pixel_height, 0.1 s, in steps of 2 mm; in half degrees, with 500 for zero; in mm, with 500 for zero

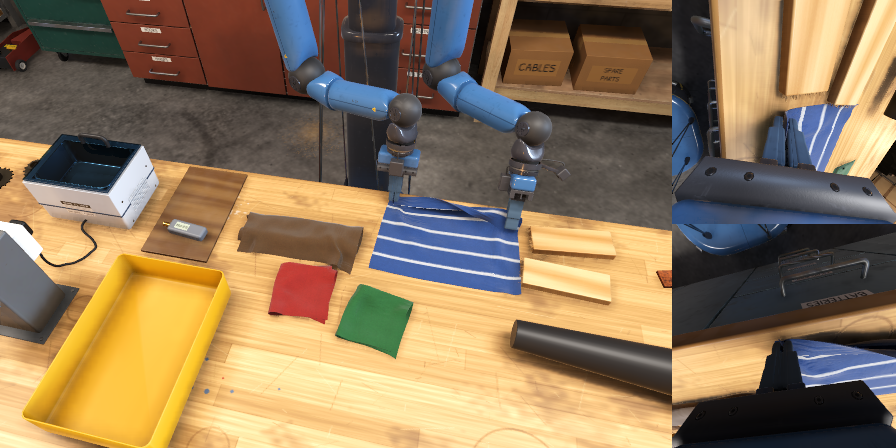R 110 899 809, -8 96 -27, 97 1 -25, 2. L 378 897 707, -12 86 -50, -21 -51 -83, 7. Camera 1799, -3 78 62, 100 4 0

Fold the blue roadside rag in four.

R393194449501500500498 L510222451500500500499
